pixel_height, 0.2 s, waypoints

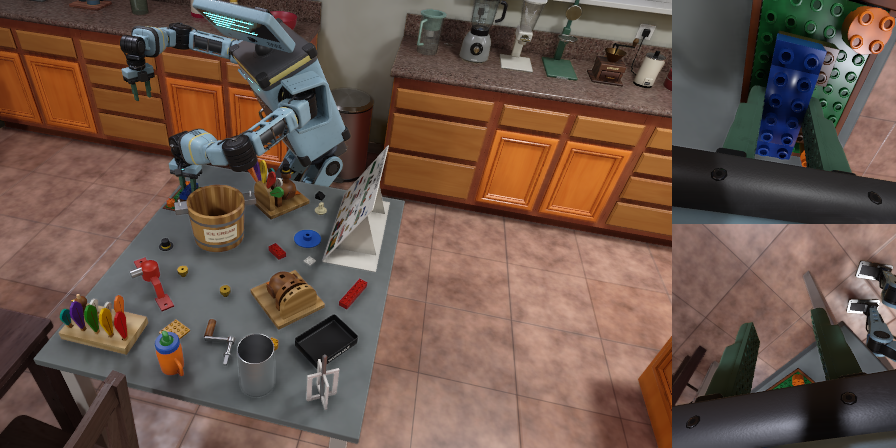R -733 919 1901, 0 100 1, 70 0 72, 44. L -501 1149 1587, 0 100 0, -97 0 24, 31. Base. Camera 1202, 4 63 78, 100 -7 0

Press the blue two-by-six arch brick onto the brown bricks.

R142095282 L188189048500499500469 B500500500
